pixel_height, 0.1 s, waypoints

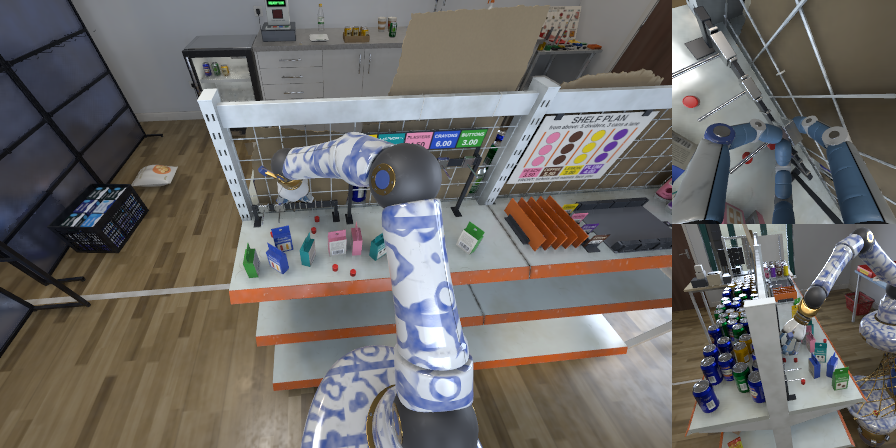R -129 569 651, -7 84 54, 81 -27 53, 10, tips 0 -11 133, 15 9 149, -10 5 132. Base. Camera 682, 0 73 68, 100 0 0

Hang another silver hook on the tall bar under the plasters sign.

R305193126501500499490t500501500i493496497m500501501 B500500500
